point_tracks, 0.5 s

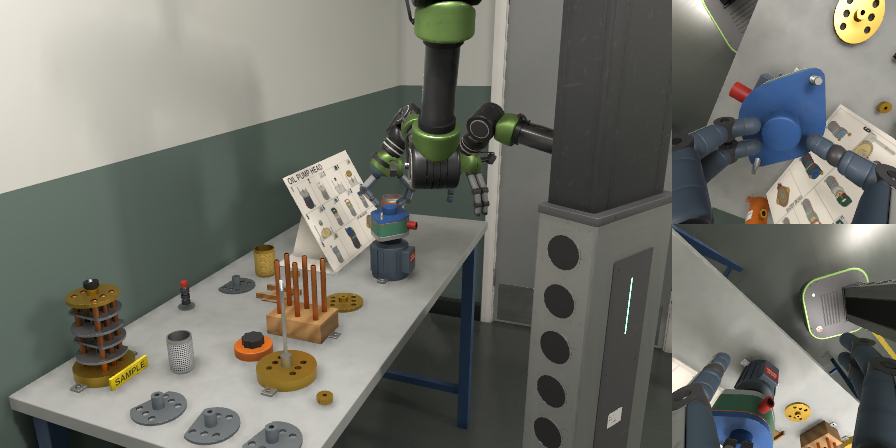R 341 -54 1601, 3 95 31, 41 27 -87, 120, tips 0 -69 145, 12 68 147, -12 68 146. L 141 -46 1619, 5 95 30, -100 6 0, 43, tips 0 30 129, 12 -31 131, -12 -29 131. Base. Camera 646, -3 -95 -30
0: (465.8, 157.7, 1.564)
1: (448.7, 196.3, 1.662)
2: (480.4, 209.0, 1.540)
3: (0.000, -0.069, 0.145)
4: (0.012, 0.068, 0.147)
5: (-0.012, 0.068, 0.146)
10: (386.4, 161.7, 1.583)
11: (375.9, 206.5, 1.619)
12: (399.5, 205.1, 1.619)
13: (0.000, 0.030, 0.129)
14: (0.012, -0.031, 0.131)
15: (-0.012, -0.029, 0.131)
base: (0.000, 0.000, 0.000)

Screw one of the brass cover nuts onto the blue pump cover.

0: (465.9, 157.6, 1.563)
1: (448.8, 196.2, 1.661)
2: (480.5, 208.9, 1.539)
4: (0.012, 0.067, 0.147)
10: (371.9, 159.5, 1.497)
11: (358.8, 206.4, 1.536)
12: (386.7, 205.9, 1.531)
13: (0.000, 0.034, 0.131)
14: (0.012, -0.034, 0.132)
15: (-0.012, -0.033, 0.132)
